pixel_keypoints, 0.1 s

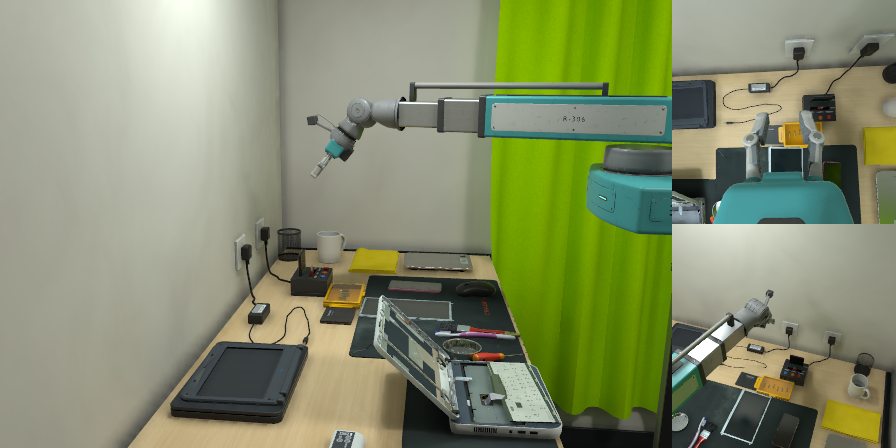R -51 -133 1655, -61 75 24, 12 -21 97, 34. Camera 602, 0 -97 -22

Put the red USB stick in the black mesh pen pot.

R511363528479414529482410528
